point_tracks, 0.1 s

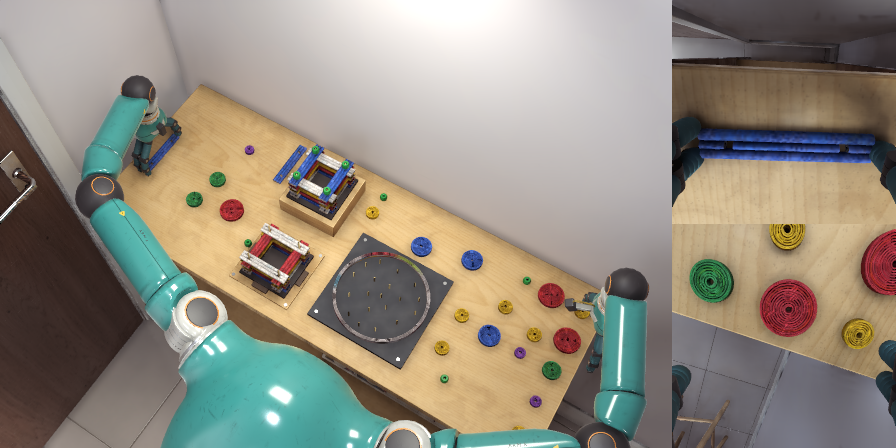R 530 225 1604, 2 47 88, 17 -87 46, 126, tips 0 -74 145, 12 72 146, -12 73 146. L -437 -183 1928, 1 48 88, 54 -74 40, 115, tips 0 68 146, 12 -64 147, -12 -64 146. Base. Camera 1612, -2 -48 -88
0: (607.5, 310.1, 1.498)
1: (590.4, 365.3, 1.570)
2: (591.3, 299.3, 1.637)
3: (0.000, -0.074, 0.145)
4: (0.012, 0.072, 0.146)
5: (-0.012, 0.073, 0.146)
10: (148.7, 121.1, 1.823)
11: (176.4, 130.8, 1.955)
12: (142.1, 169.1, 1.901)
13: (0.000, 0.068, 0.146)
14: (0.012, -0.064, 0.147)
15: (-0.012, -0.064, 0.146)
base: (0.000, 0.000, 0.000)

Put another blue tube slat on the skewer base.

0: (607.5, 309.9, 1.498)
1: (590.4, 365.2, 1.570)
2: (591.3, 299.2, 1.638)
10: (148.2, 119.1, 1.815)
11: (174.0, 131.3, 1.944)
12: (143.5, 165.3, 1.896)
13: (0.000, 0.058, 0.148)
14: (0.012, -0.057, 0.148)
15: (-0.012, -0.054, 0.148)
